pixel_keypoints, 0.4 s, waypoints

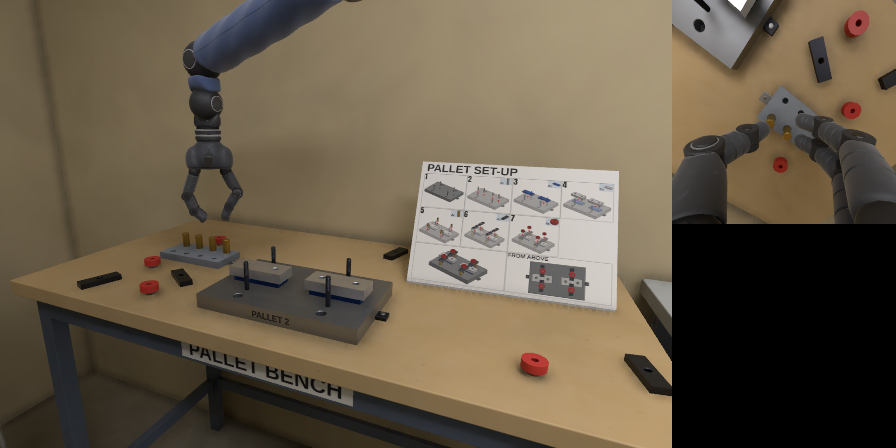R -310 -29 1034, -2 97 25, -98 4 -20, 32, tips 0 -30 176, 15 24 177, -15 25 178. Base. Camera 1239, 1 -97 -26

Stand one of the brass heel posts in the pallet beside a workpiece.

R352410559365477559347479555t500506499i500498500m500496499 B500500500
